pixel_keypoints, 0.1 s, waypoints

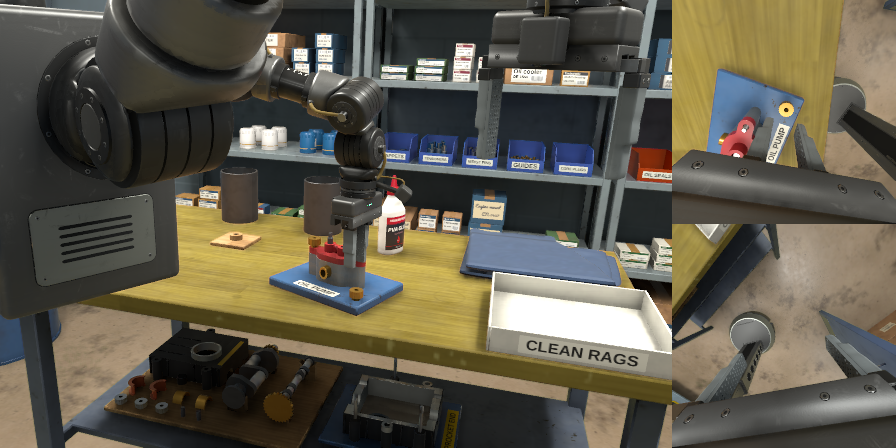R 189 -62 504, -3 96 28, 71 22 -67, 110. L 36 64 1050, -3 96 27, -52 22 -82, 30. Camera 1422, 3 -96 -28

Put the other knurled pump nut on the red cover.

R726182501 L523468498517568495523554501
